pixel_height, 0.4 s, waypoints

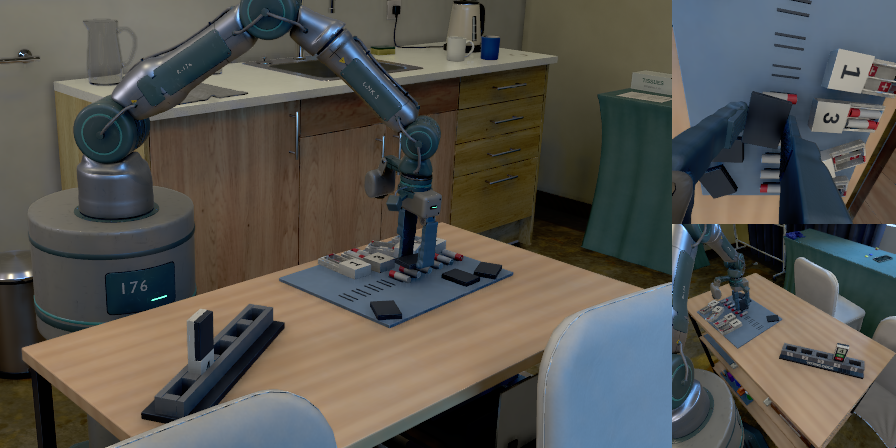R 163 642 1721, -5 100 7, -57 -8 82, 45. Base. Camera 697, 1 32 95, 100 -2 0

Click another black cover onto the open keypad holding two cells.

R382247056500413501494 B500500500
